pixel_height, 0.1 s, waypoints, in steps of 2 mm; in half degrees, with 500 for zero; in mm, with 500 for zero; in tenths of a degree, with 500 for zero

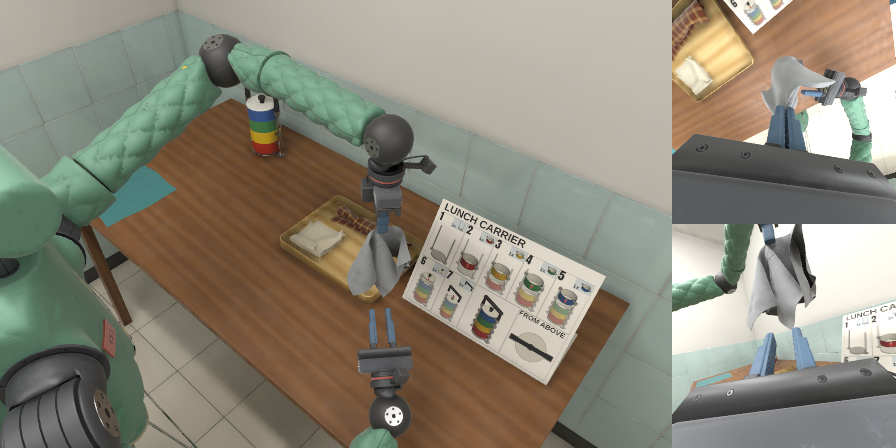R 91 930 719, -7 -50 86, 100 1 8, 24. L 89 732 790, 0 100 0, 7 0 -100, 2. Base. Camera 1931, 0 68 74, 100 1 0

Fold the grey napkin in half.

R381312501501489500500 L381225599500501500503 B500500500
